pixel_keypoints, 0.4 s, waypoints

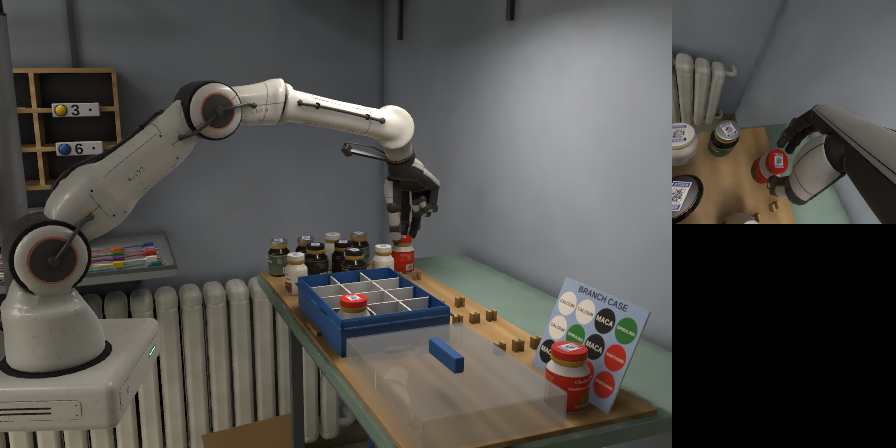R 160 20 1528, 1 98 20, 45 -18 88, 54, tips 21 29 177, 33 104 178, 9 104 178, -14 57 93, -31 55 84. Base. Camera 446, -1 -98 -21

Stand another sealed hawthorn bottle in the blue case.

R565445502559523500571513504t500500500i500499500m500499500l500500500 B500500500
